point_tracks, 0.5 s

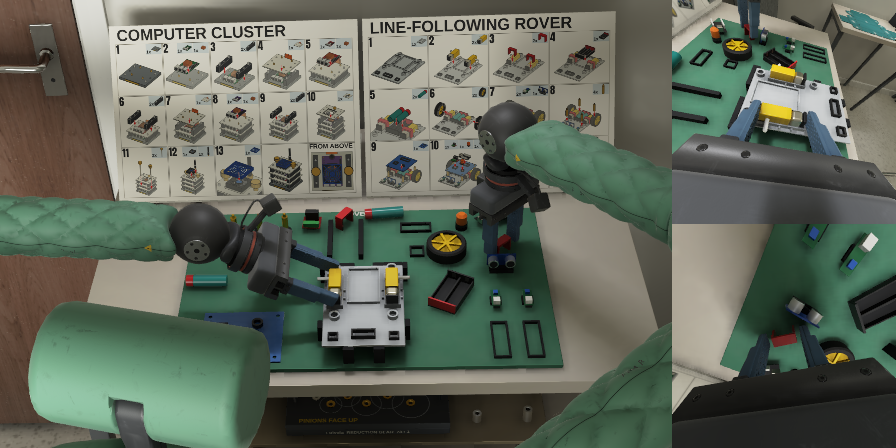R 263 26 1771, 5 77 63, -74 45 -49, 43. L -10 86 1672, 90 34 26, -2 63 -77, 63. Camera 1190, -4 -77 -64
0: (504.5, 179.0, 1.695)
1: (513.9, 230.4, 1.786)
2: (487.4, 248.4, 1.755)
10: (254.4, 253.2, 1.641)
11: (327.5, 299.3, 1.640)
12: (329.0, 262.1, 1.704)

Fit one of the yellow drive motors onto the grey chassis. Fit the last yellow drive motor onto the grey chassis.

0: (504.3, 180.9, 1.696)
1: (505.4, 237.8, 1.778)
2: (495.8, 244.3, 1.767)
10: (254.5, 253.7, 1.641)
11: (327.5, 302.1, 1.636)
12: (329.1, 260.4, 1.708)
